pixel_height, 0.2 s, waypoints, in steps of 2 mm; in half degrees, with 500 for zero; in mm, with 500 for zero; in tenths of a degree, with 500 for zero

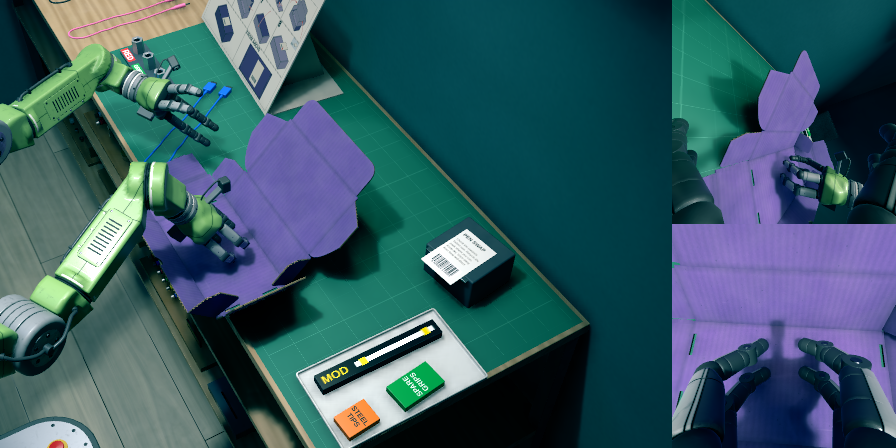R -197 1206 1073, 42 86 30, 58 0 -82, 32, tips 19 -24 146, 18 24 146, -18 25 146, -18 -24 146. L -246 1102 1288, 89 23 -39, 0 -86 -51, 126, tips 18 101 127, 18 -102 129, -18 -102 129, -18 101 129. Base. Camera 2033, 0 73 68, 100 0 0

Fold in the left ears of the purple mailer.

R227246405499500502501i500501500m500496500r500493502 L190137454530520482500t500500500i500499499m500499499r500501499 B500500500
